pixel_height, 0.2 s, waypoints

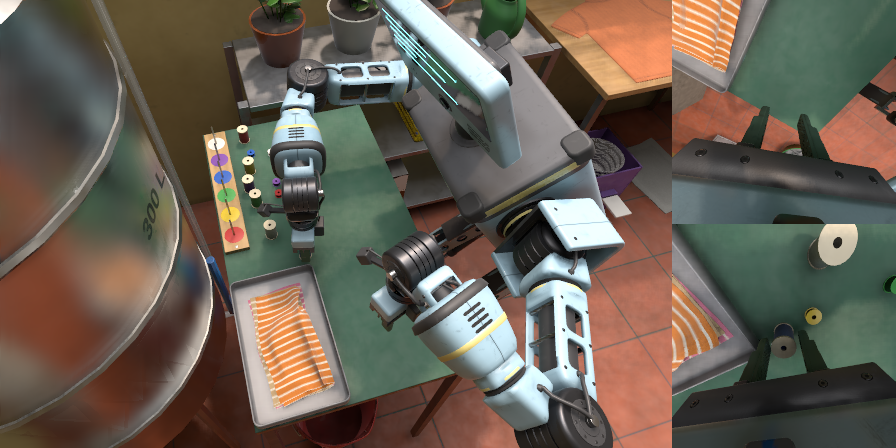R -68 948 579, 0 100 0, -3 0 100, 40. L 118 819 352, 0 100 0, 80 0 60, 40. Base. Camera 983, 0 82 57, 100 0 0

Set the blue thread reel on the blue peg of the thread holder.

R305248035500500500497 B500500500
